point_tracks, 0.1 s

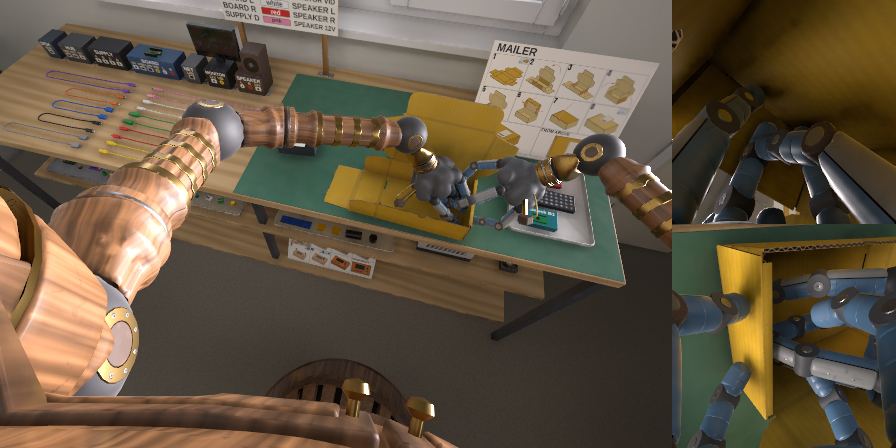R 348 -60 854, -58 26 77, -34 -94 6, 75, tips 0 -51 178, 44 0 177, 0 43 177, -51 -8 178. L 324 -44 908, 57 55 61, -77 10 63, 0, tips 0 -20 161, 31 -6 189, -1 -23 185, -29 -5 189. Base. Camera 1542, 0 -52 -86
0: (513.7, 183.6, 0.761)
1: (474.4, 216.9, 0.851)
2: (461.1, 183.1, 0.857)
3: (0.000, -0.051, 0.178)
4: (0.044, 0.000, 0.177)
5: (0.000, 0.043, 0.177)
6: (-0.051, -0.008, 0.178)
10: (434.9, 179.7, 0.835)
11: (447.7, 207.5, 0.914)
12: (454.9, 206.6, 0.902)
13: (0.000, -0.020, 0.161)
14: (0.031, -0.006, 0.189)
15: (-0.001, -0.023, 0.185)
16: (-0.029, -0.005, 0.189)
base: (0.000, 0.000, 0.000)

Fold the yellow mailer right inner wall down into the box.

0: (520.0, 184.1, 0.762)
1: (479.5, 217.2, 0.850)
2: (466.3, 183.8, 0.855)
3: (0.000, -0.049, 0.178)
5: (0.000, 0.044, 0.177)
6: (-0.046, 0.000, 0.177)
10: (445.3, 184.5, 0.836)
11: (456.9, 211.9, 0.916)
12: (464.2, 210.9, 0.904)
13: (0.000, -0.023, 0.159)
14: (0.031, 0.000, 0.190)
15: (-0.004, -0.033, 0.189)
16: (-0.036, 0.003, 0.190)
